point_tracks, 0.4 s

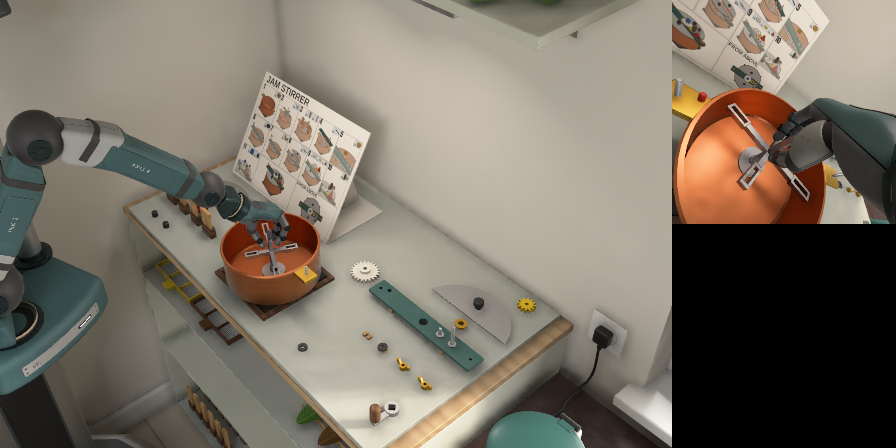R -154 38 1752, 9 76 65, 90 -34 28, 16, tips 15 31 125, 25 62 125, 6 63 126. Base. Camera 1270, -4 -77 -64
0: (260.2, 199.0, 1.674)
1: (260.7, 242.2, 1.747)
2: (275.2, 236.8, 1.757)
3: (0.015, 0.031, 0.125)
4: (0.025, 0.062, 0.125)
5: (0.006, 0.063, 0.126)
base: (0.000, 0.000, 0.000)

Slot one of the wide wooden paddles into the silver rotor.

0: (260.1, 199.0, 1.674)
1: (257.5, 243.4, 1.745)
2: (278.2, 235.6, 1.759)
3: (0.015, 0.024, 0.125)
4: (0.024, 0.070, 0.126)
5: (0.006, 0.071, 0.126)
